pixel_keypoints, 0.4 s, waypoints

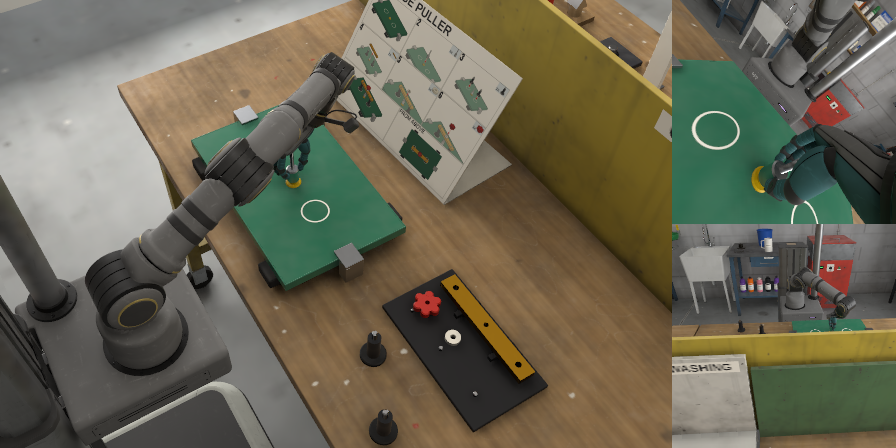R -87 -108 1463, 0 61 79, -84 43 -33, 20, tips 13 22 104, 18 56 105, 4 54 105. Base. Camera 1176, 0 -61 -79

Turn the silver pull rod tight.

R452354500461418495449418504t502517495i499491497m500496498 B500500500
